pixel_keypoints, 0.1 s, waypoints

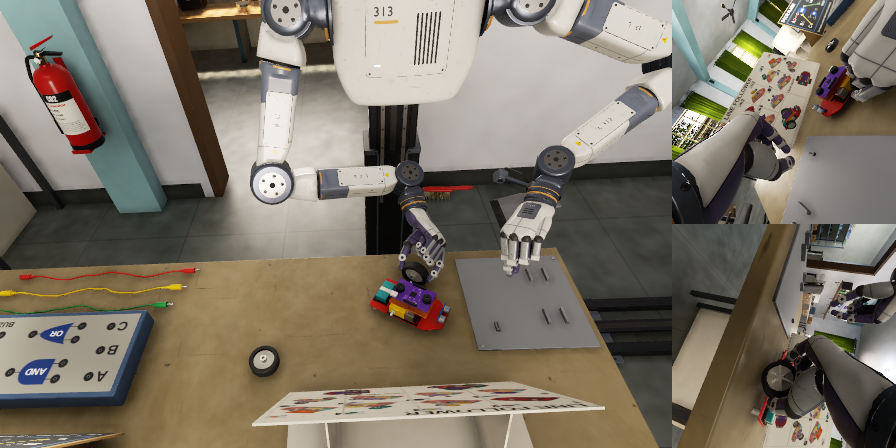R 184 107 936, -41 91 -11, 84 33 -42, 36, tips 15 12 124, 15 81 125, 6 45 63, -10 43 56, -22 42 51. L 357 90 828, 1 96 27, 74 -20 65, 0, tips 15 -37 124, 16 -57 126, 6 -44 74, -10 -41 66, -21 -39 60. Base. Camera 771, -7 -71 -70

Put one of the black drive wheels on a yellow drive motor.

R599499499571566496586575503t500519497i503480497m500500501r501499500l500500500 L681480499677563503671568498t500500500i500500500m500500500r500500500l499501500 B500501500
